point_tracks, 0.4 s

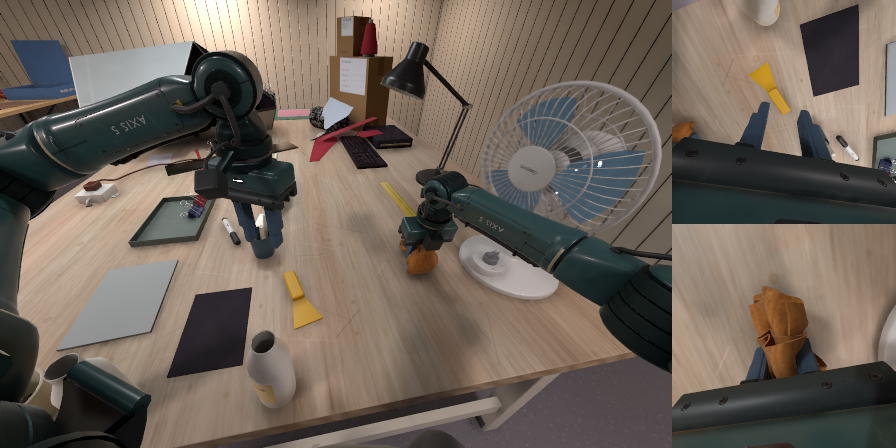R 199 78 618, -3 67 74, 99 -8 12, 23. L -114 19 390, 0 81 59, -94 -20 27, 36. Base. Head 20 36. Camera 1204, 0 -81 -59
0: (429.6, 221.4, 0.529)
1: (406.3, 254.9, 0.615)
2: (422.7, 253.3, 0.620)
10: (246.7, 162.2, 0.319)
11: (247.5, 231.1, 0.398)
12: (278.2, 238.6, 0.382)
base: (0.000, 0.000, 0.000)
head: (0.350, 0.627)

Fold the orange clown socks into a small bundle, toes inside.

0: (430.5, 219.5, 0.527)
1: (407.7, 253.3, 0.613)
2: (422.9, 251.9, 0.617)
10: (245.4, 156.5, 0.315)
11: (246.5, 227.3, 0.393)
12: (277.6, 234.8, 0.378)
